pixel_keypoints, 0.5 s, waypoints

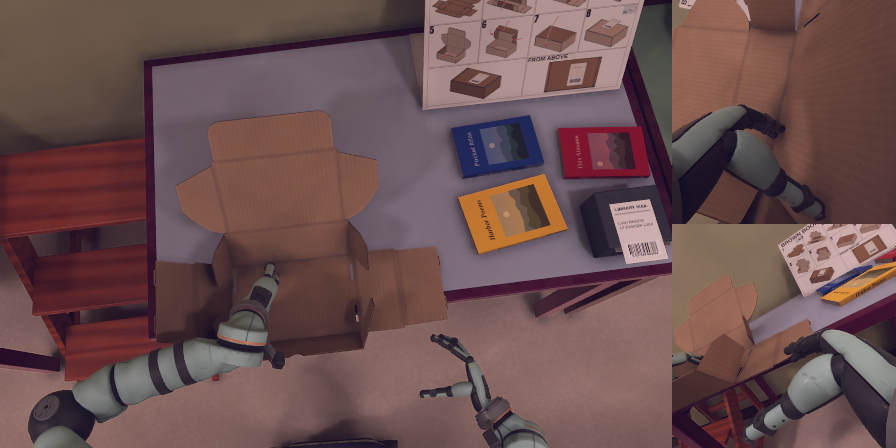R 170 255 1023, -93 -14 33, 25 -92 29, 81, tips 13 -10 103, 18 89 104, 4 90 105. L -144 134 1088, -26 14 96, -41 88 -24, 81, tips 13 11 103, 18 -86 105, 3 -89 105. Base. Camera 1084, -3 -31 -95

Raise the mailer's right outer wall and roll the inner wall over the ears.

R654724542583743541594663540t500500500i500501500m500500500 L433602510413637510434573508t509488503i502513502m500500500 B500500500
